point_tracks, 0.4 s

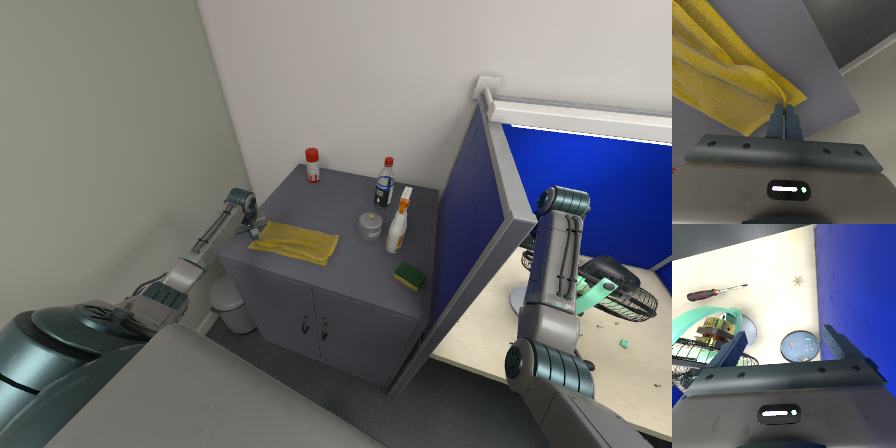R 507 105 682, 0 72 69, -90 -30 31, 110. L -314 49 928, -7 60 80, -90 30 -31, 3. Camera 1635, 0 -72 -70
0: (537.8, 230.5, 0.599)
1: (539.8, 268.1, 0.662)
2: (488.0, 252.2, 0.703)
10: (247.0, 216.6, 0.831)
11: (250.7, 236.7, 0.924)
12: (256.8, 234.8, 0.931)

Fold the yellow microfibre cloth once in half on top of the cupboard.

0: (537.9, 230.5, 0.599)
1: (539.8, 268.1, 0.662)
2: (488.0, 252.1, 0.703)
10: (245.7, 223.8, 0.843)
11: (249.9, 242.8, 0.936)
12: (255.1, 241.1, 0.942)
